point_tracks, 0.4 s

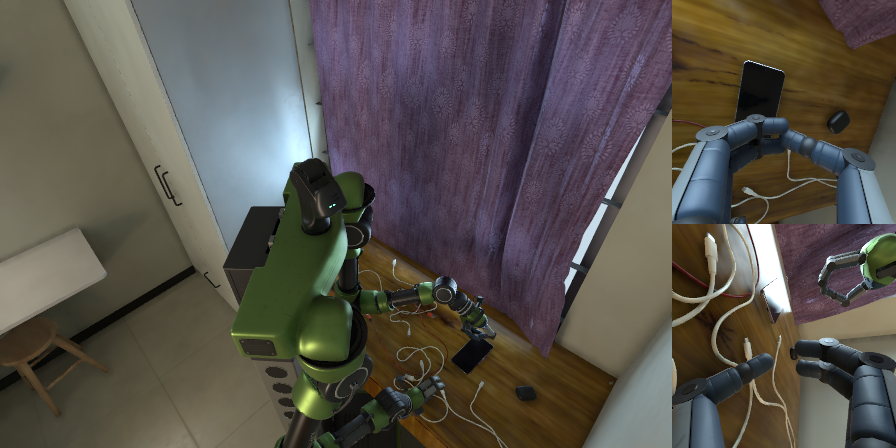R 341 537 1218, 87 -20 45, 15 -75 -64, 21, tips 0 -19 129, 12 19 131, -12 19 131. L 503 395 1275, 43 75 50, 67 11 -74, 0, tips 0 4 128, 12 -4 130, -12 -4 130. Base. Camera 1279, -9 -76 -64
0: (409.6, 400.1, 1.165)
1: (435.9, 387.9, 1.231)
2: (440.0, 382.2, 1.205)
3: (0.000, -0.019, 0.129)
4: (0.012, 0.019, 0.131)
5: (-0.012, 0.019, 0.131)
10: (471.5, 315.1, 1.215)
11: (482.6, 337.8, 1.268)
12: (477.1, 335.8, 1.282)
13: (0.000, 0.004, 0.128)
14: (0.012, -0.004, 0.130)
15: (-0.012, -0.004, 0.130)
base: (0.000, 0.000, 0.000)

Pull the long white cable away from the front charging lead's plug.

0: (404.7, 385.7, 1.185)
1: (432.7, 385.8, 1.241)
2: (440.1, 387.2, 1.204)
3: (0.000, -0.020, 0.129)
10: (471.5, 315.0, 1.215)
11: (482.7, 337.7, 1.268)
12: (477.1, 335.8, 1.283)
13: (0.000, 0.005, 0.128)
